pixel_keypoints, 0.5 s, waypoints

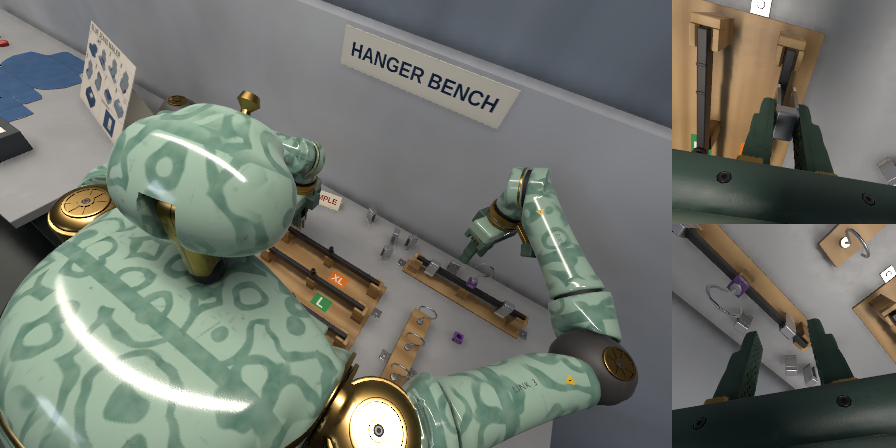R 319 70 707, -14 64 76, -88 27 -39, 42. L -98 -14 822, -14 63 76, 53 -61 59, 17. Base. Camera 751, 14 -63 -76

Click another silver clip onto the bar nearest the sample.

R663494500 L467449501467493494463499507
